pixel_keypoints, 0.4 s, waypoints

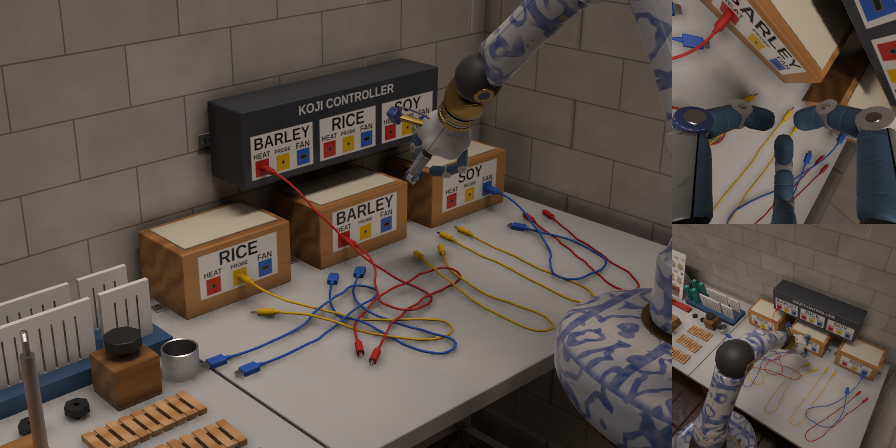R 149 -93 1703, -27 51 81, 60 -57 56, 20, tips 0 -18 133, 16 9 133, -16 9 132. Base. Camera 1548, -1 -92 -38

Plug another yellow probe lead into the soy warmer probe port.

R641373547614442545625427543t500500500i500500500m500501500 B500500500
